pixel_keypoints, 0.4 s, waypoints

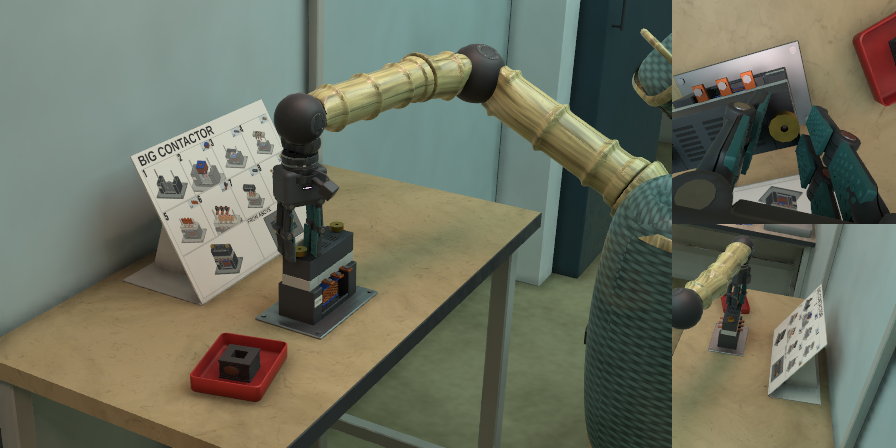R -64 37 1872, -2 92 40, -88 17 -43, 37. Camera 937, 1 -92 -40

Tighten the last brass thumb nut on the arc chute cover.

R463436500469526499456534502
